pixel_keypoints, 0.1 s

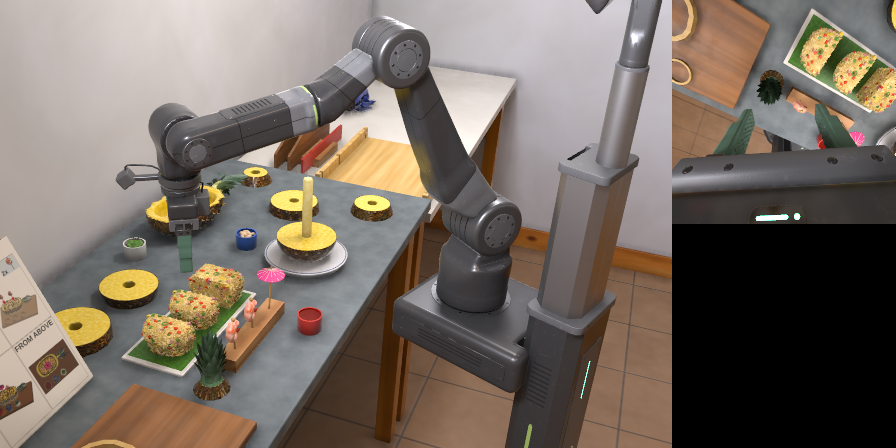R -258 50 1352, -3 88 47, -22 -47 86, 69. Base. Camera 1807, 4 -88 -47

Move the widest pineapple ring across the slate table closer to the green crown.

R311446514324557517307523510 B500500500
